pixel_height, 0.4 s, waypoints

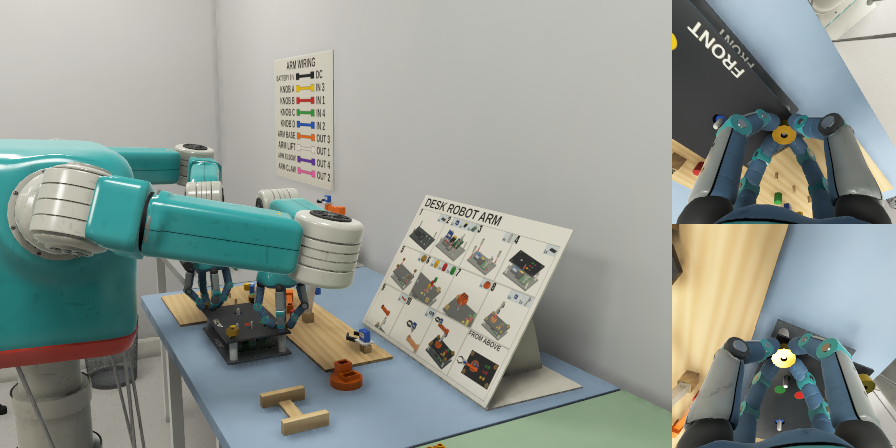R -102 394 1103, 0 100 0, -100 0 -5, 17, tips 0 -15 123, 15 0 122, 0 15 122, -15 0 122. L -257 395 1221, 0 100 0, -87 0 -50, 17, tips 0 15 123, 15 0 122, 0 -15 122, -15 0 122. Base. Camera 450, 0 19 98, 100 1 0

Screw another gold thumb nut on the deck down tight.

R281322055500558500504t500498500i503500501m500502500r498500500 L208302056500559500504t500503500i503500500m500497500r497500500 B500500501
